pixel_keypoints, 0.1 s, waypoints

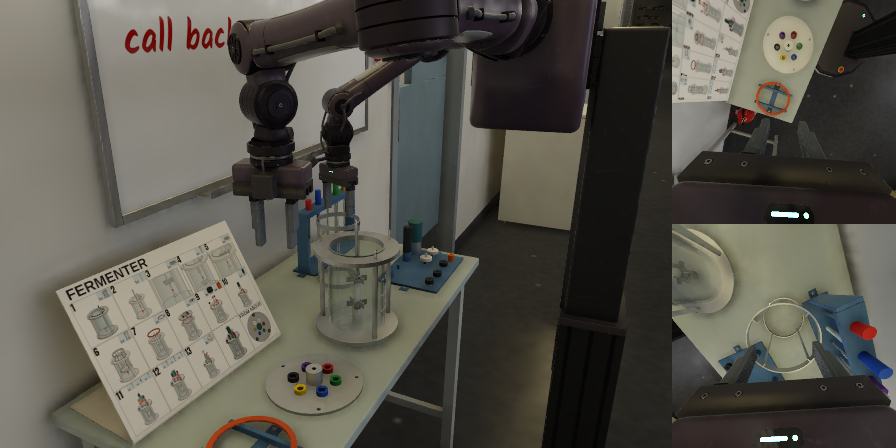R 7 -45 1496, 1 94 35, -65 -25 71, 80. L -93 23 839, 2 94 35, 97 7 -24, 40. Base. Camera 691, -2 -94 -34

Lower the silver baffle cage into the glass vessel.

R501425506514494505490481505 L435408499458522499422518500 B500501500
